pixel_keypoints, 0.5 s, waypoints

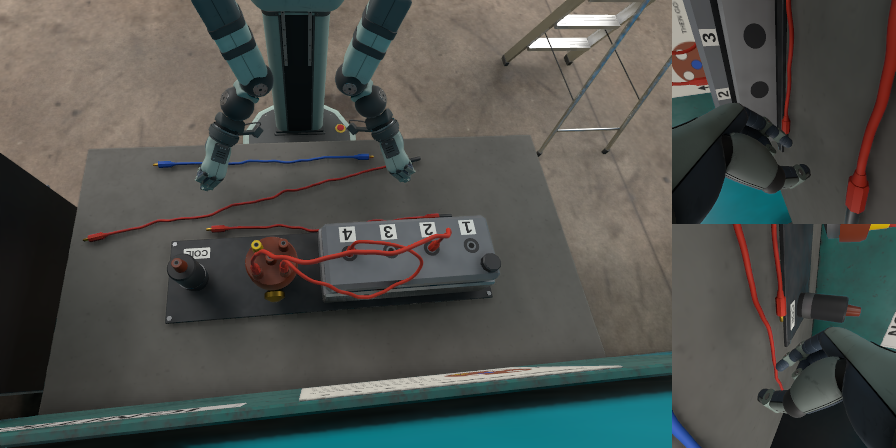R -313 -106 862, -69 34 64, 10 92 -38, 15, tips 12 20 105, 13 59 105, 5 37 62, -9 34 55. L 176 -131 911, 59 27 76, -6 -93 37, 14, tips 13 -20 105, 13 -58 105, 5 -36 62, -8 -34 55. Base. Camera 829, 7 -37 -92

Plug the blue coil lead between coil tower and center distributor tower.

R393398501369421502368444499t500501499i500500500m500500500r500500500 L545391500568410501569431498t500500500i500500500m500500500r500500500 B432412499
